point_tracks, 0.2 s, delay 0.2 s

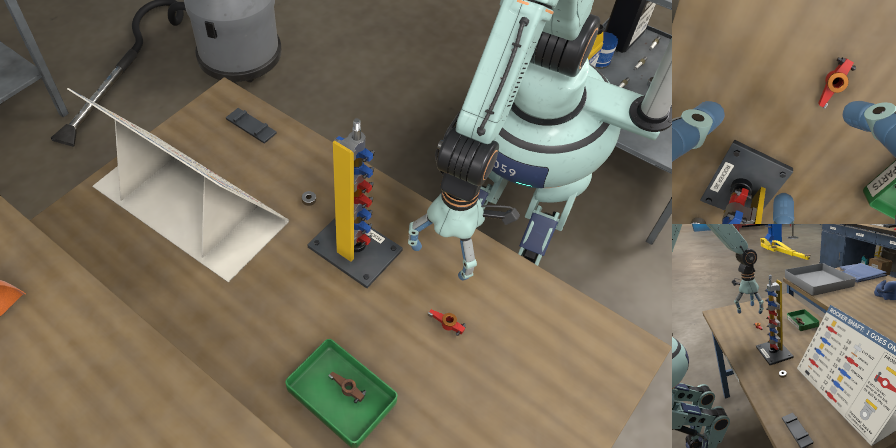R 205 44 1231, 2 59 81, -63 64 -44, 97, tips 0 -57 147, 49 28 147, -49 28 147. Base. Camera 1171, -2 -59 -80
0: (456.1, 207.4, 1.134)
1: (465.6, 226.8, 1.258)
2: (429.6, 269.0, 1.205)
3: (0.000, -0.057, 0.147)
4: (0.049, 0.028, 0.147)
5: (-0.049, 0.028, 0.147)
base: (0.000, 0.000, 0.000)

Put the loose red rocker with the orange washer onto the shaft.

0: (463.6, 257.5, 1.169)
1: (472.7, 272.2, 1.292)
2: (437.4, 314.9, 1.239)
3: (0.000, -0.057, 0.146)
5: (-0.050, 0.028, 0.147)
